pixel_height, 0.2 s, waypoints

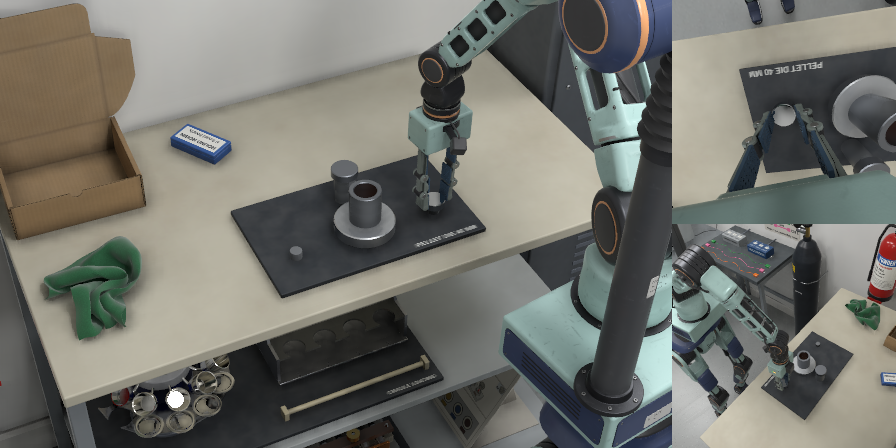R 174 1299 1541, 0 100 0, -84 0 -54, 39. Base. Camera 1353, 0 67 75, 100 0 0

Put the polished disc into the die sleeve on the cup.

R433182077500500500490 B500500500
